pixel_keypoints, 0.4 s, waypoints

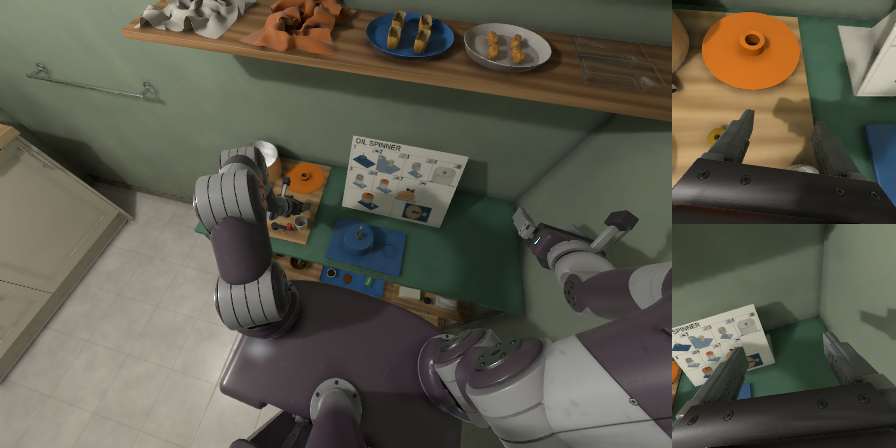R 454 -1 546, 33 -46 82, 92 35 -17, 94. L -148 -87 1019, 30 -16 94, 90 39 -22, 72. Base. Camera 926, 0 -49 -87

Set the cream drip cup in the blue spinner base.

R730545498 L442492418470495421450478428
